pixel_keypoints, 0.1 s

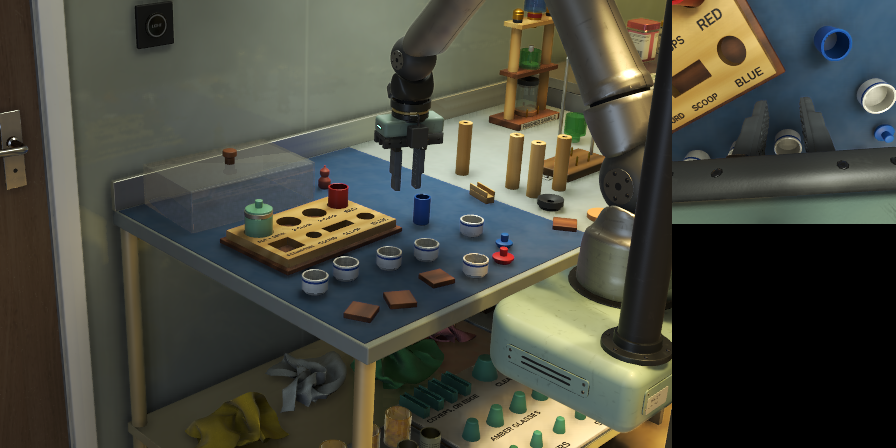R 123 -74 1820, -3 92 39, 94 -11 33, 28. Camera 738, 3 -92 -39

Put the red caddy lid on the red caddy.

R598349488581450488606446488
